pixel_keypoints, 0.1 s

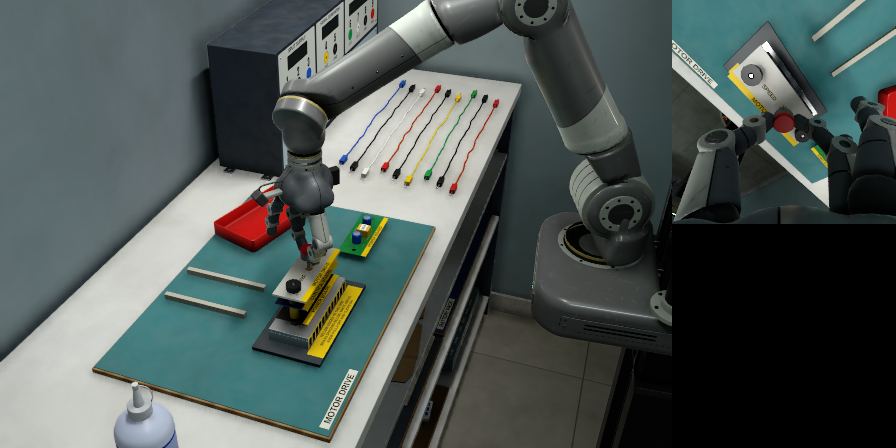R -52 43 1418, 1 83 55, -48 -48 73, 22, tips 0 -24 175, 30 95 176, 0 21 177, -30 94 176. Base. Camera 992, -1 -83 -55

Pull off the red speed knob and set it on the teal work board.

R469447497474536501467525494t500519493i500500500m500471487r500500500 B500500500
